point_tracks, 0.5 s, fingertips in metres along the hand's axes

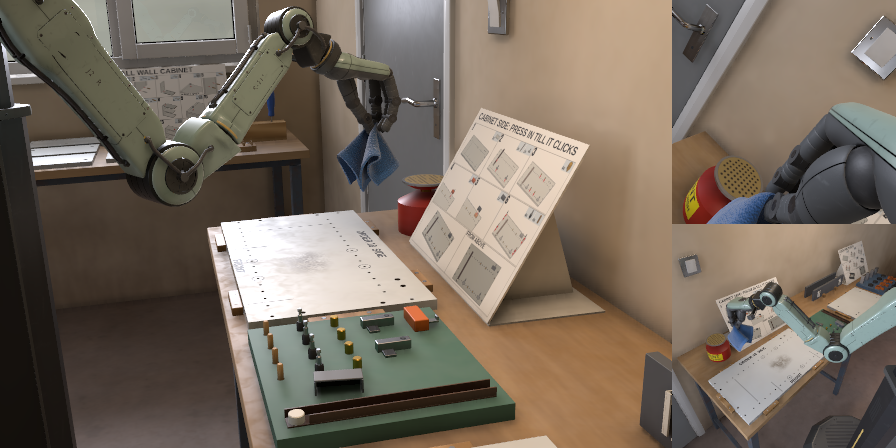R 76 -197 1476, 28 88 39, 84 -42 34, 0, tips 20 46 150, 27 64 151, 5 61 150, -16 59 146. Base. Camera 457, -4 -96 -28
0: (357.4, 63.2, 1.429)
1: (369.7, 124.2, 1.473)
2: (378.1, 120.3, 1.480)
3 thumb: (0.020, 0.046, 0.150)
4 index: (0.027, 0.064, 0.151)
5 middle: (0.005, 0.061, 0.150)
6 ring: (-0.016, 0.059, 0.146)
base: (0.000, 0.000, 0.000)

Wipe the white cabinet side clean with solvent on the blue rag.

0: (401.3, 62.4, 1.498)
1: (406.7, 121.8, 1.540)
2: (414.0, 118.7, 1.549)
3 thumb: (0.024, 0.085, 0.132)
4 index: (0.026, 0.039, 0.140)
5 middle: (0.006, 0.051, 0.145)
